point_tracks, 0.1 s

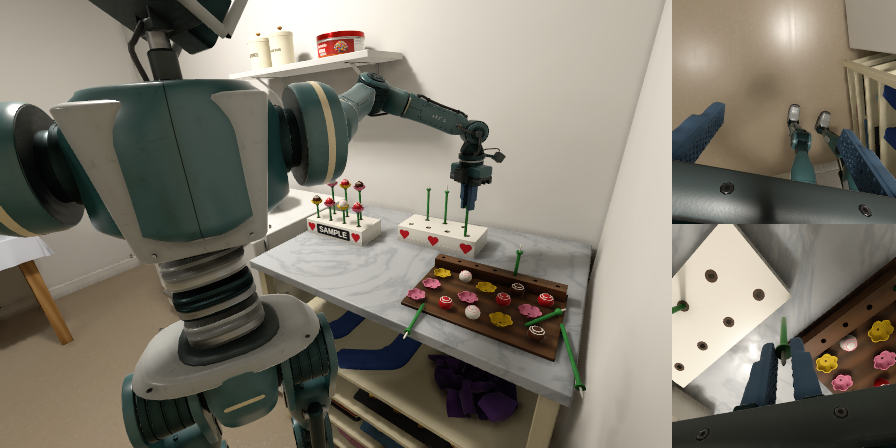R 389 -56 918, 8 93 37, 38 32 -87, 14. L -679 -28 832, 8 92 38, 92 -21 33, 110. Base. Camera 508, -8 -92 -38
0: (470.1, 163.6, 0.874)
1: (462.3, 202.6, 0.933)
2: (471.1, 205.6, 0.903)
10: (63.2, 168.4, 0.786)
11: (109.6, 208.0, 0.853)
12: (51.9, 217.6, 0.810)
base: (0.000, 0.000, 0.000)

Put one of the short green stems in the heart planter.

0: (453.6, 161.4, 0.919)
1: (447.3, 199.0, 0.975)
2: (455.0, 201.0, 0.953)
10: (63.2, 168.4, 0.786)
11: (109.6, 208.0, 0.853)
12: (51.9, 217.7, 0.810)
